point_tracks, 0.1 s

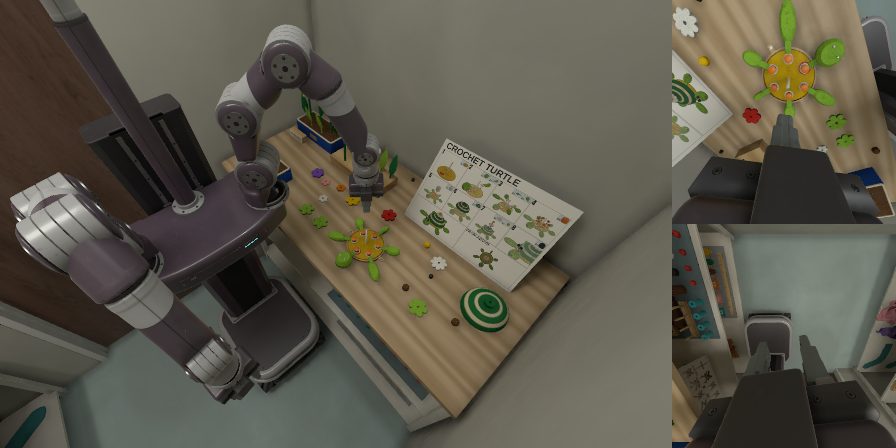R -205 363 684, 5 61 79, -64 63 -45, 44. L 94 -53 923, 9 59 81, -99 2 10, 0. Base. Camera 876, -4 -61 -79
0: (227.4, 370.1, 0.589)
1: (255.5, 370.2, 0.698)
2: (234.0, 394.3, 0.670)
10: (365.1, 178.3, 0.826)
11: (362.3, 205.9, 0.924)
12: (368.8, 205.7, 0.922)
base: (0.000, 0.000, 0.000)

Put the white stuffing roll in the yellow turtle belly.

0: (227.5, 370.2, 0.589)
1: (255.6, 370.4, 0.698)
2: (234.2, 394.5, 0.670)
10: (360.9, 161.5, 0.839)
11: (358.9, 190.4, 0.937)
12: (365.1, 188.9, 0.938)
